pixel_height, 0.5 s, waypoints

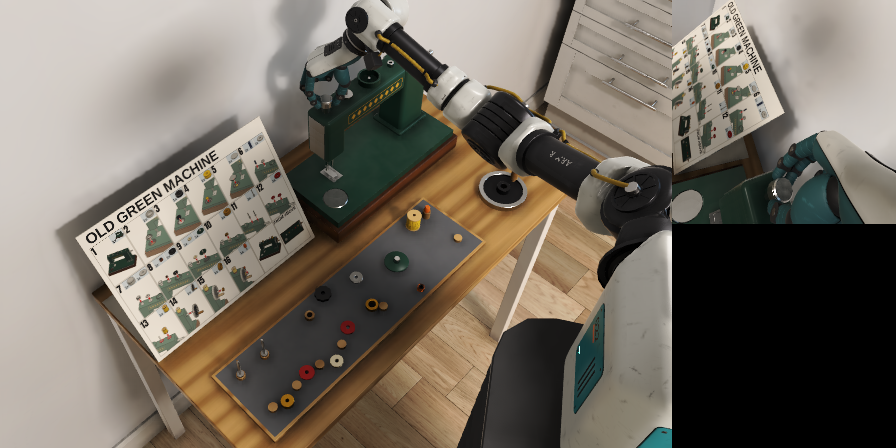R -15 942 1028, 1 100 -1, -100 1 4, 19, tips 15 30 124, 24 64 125, 6 65 125, -10 40 64, -22 39 58. Base. Camera 1222, 0 80 61, 100 0 0

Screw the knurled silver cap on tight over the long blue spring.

R326099280501581500485t502513496i498492498m500492497r500500495l501500497 B500500500
